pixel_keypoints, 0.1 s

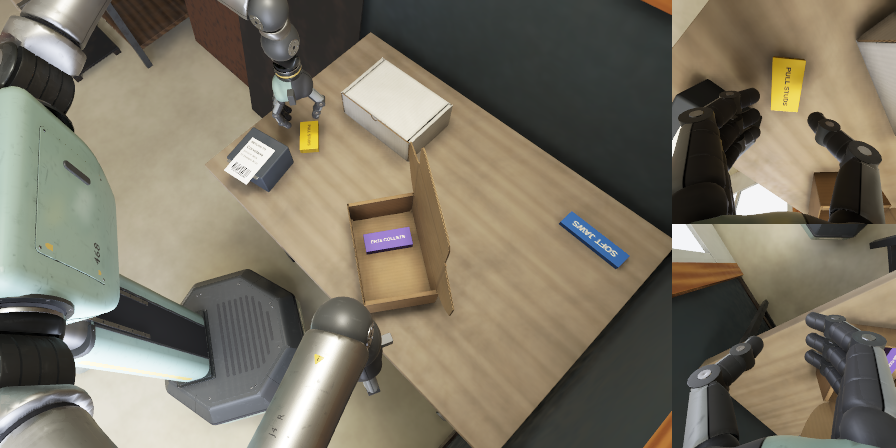R 48 250 793, 11 40 91, -34 -85 41, 45, tips 0 -32 144, 23 31 147, 0 31 147, -23 30 147. L -86 -273 1068, 11 40 91, 99 -7 -9, 51, tips 0 35 145, 23 -33 147, 0 -34 147, -23 -33 147. Base. Camera 967, -11 -40 -91

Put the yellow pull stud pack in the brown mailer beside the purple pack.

R521687501532728499519672502t500500500i500500500m500500500r500500499 L457296528482343524451345526t500500500i500500500m500500500r500500500 B500500500
